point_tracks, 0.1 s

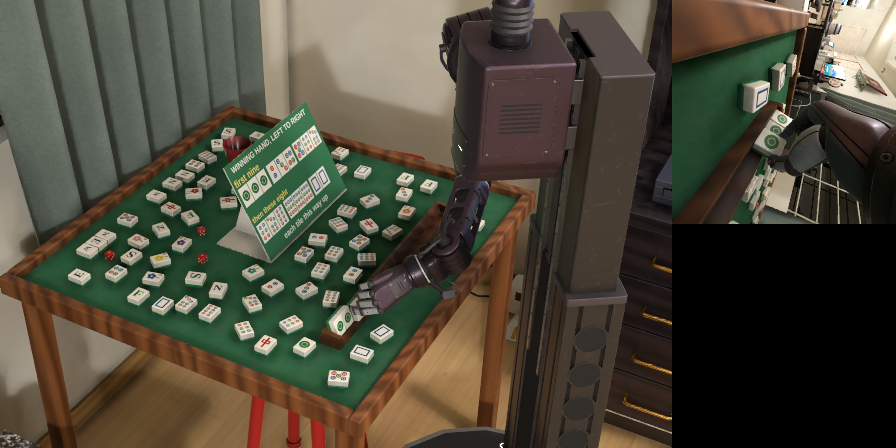R 43 151 2088, -73 21 65, -49 50 -71, 14, tips 13 20 104, 13 56 105, 6 38 53, -8 34 48, -18 34 43. Base. Camera 1367, 0 -82 -57
0: (406.6, 291.9, 2.010)
1: (361.9, 298.1, 2.100)
2: (353.5, 307.9, 2.076)
3: (0.013, 0.020, 0.104)
4: (0.013, 0.056, 0.105)
5: (0.006, 0.038, 0.053)
6: (-0.008, 0.034, 0.048)
7: (-0.018, 0.034, 0.043)
base: (0.000, 0.000, 0.000)

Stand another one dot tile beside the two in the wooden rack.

0: (406.6, 291.5, 2.010)
1: (360.3, 300.0, 2.095)
2: (355.3, 305.8, 2.081)
3: (0.014, 0.029, 0.102)
4: (0.014, 0.047, 0.103)
6: (-0.008, 0.035, 0.048)
7: (-0.018, 0.035, 0.043)
